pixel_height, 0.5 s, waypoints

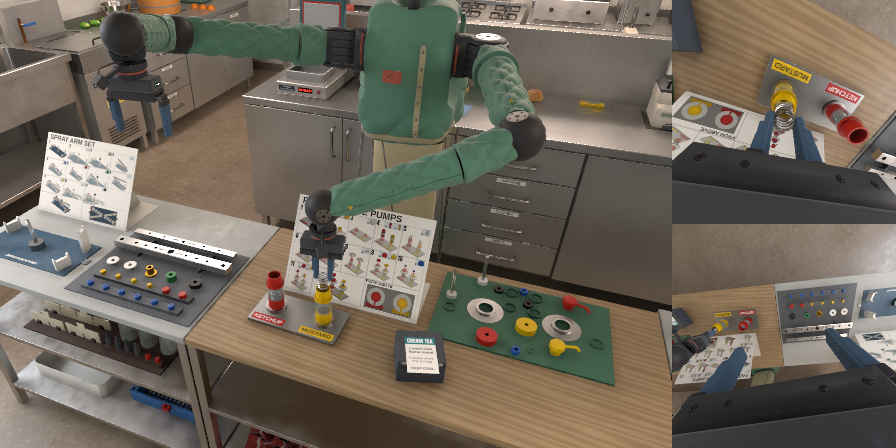R -438 460 1094, 0 100 0, -97 0 24, 110. L -32 858 1060, -1 100 0, -97 -1 24, 27. Base. Camera 1044, 0 55 84, 100 0 0

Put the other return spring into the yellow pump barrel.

R143127584500500500500 L322276176501500499490
